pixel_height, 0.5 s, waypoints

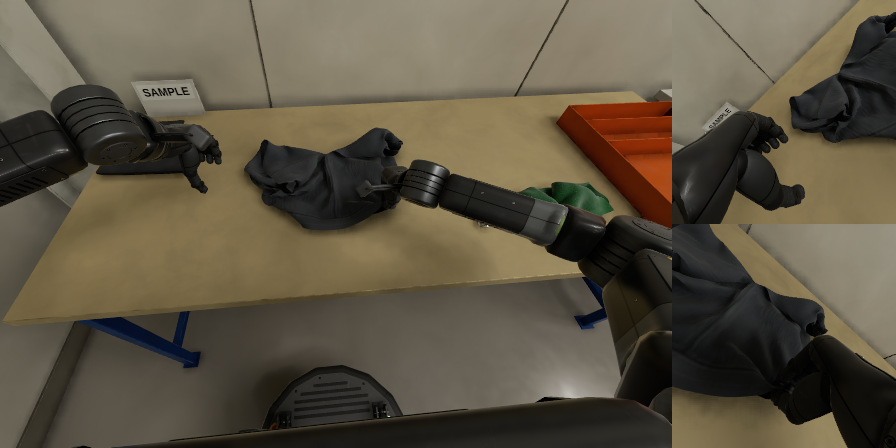R 130 530 461, -1 99 10, -9 -10 99, 0, tips 16 34 123, 20 46 124, 3 43 124, -13 47 121, -28 49 109. L -254 383 406, 1 100 8, -8 9 -99, 60, tips 15 -9 124, 21 -84 125, 3 -85 125, -13 -85 122, -27 -87 109. Base. Head -5 52. Camera 586, 0 81 59, 100 0 0

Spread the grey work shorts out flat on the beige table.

R391180127500500500500t503528488i498483491m502495496r500501500l500501500 L207171203500500500499t500500500i500500500m500500500r500500500l500500500 B500500500 E500500
